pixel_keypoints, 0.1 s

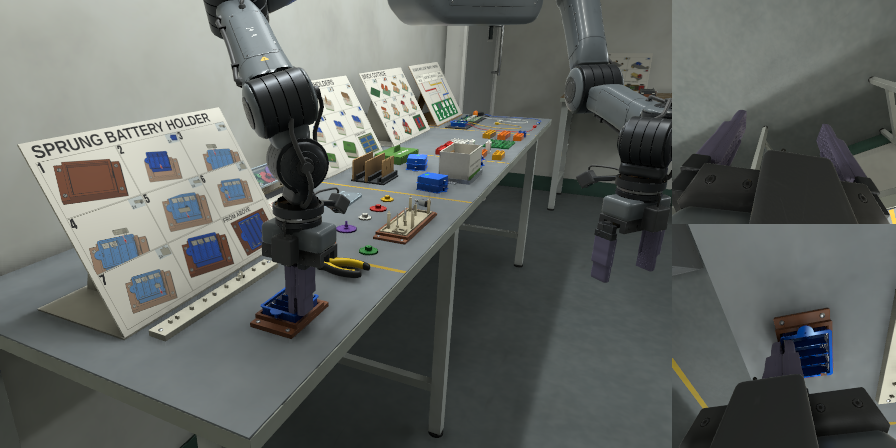R -51 115 752, 0 95 32, -88 -15 45, 4. L 474 71 857, 1 94 34, -92 14 -37, 94. Base. Camera 400, -1 -94 -34

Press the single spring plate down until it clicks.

R463503504473623504457616507 L798459502759571502809553502 B500500500
